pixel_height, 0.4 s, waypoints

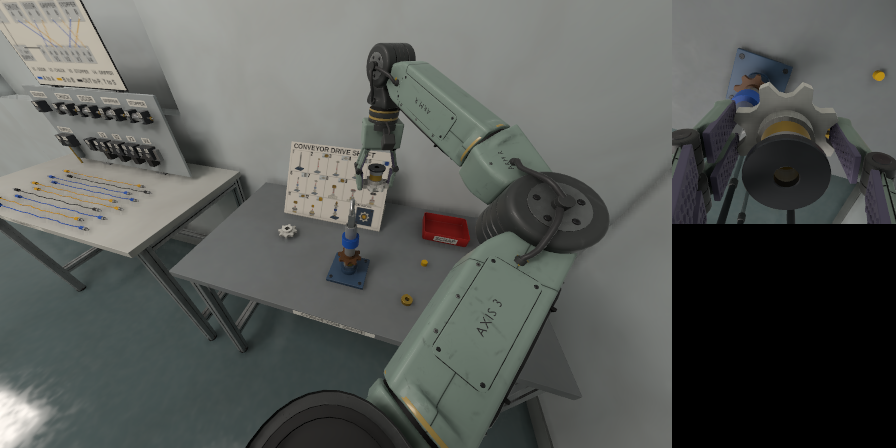R 101 290 518, -1 100 -1, 100 1 3, 67. Base. Camera 603, 0 65 76, 100 0 0

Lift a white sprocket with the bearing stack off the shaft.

R385210181501514499492 B500500500
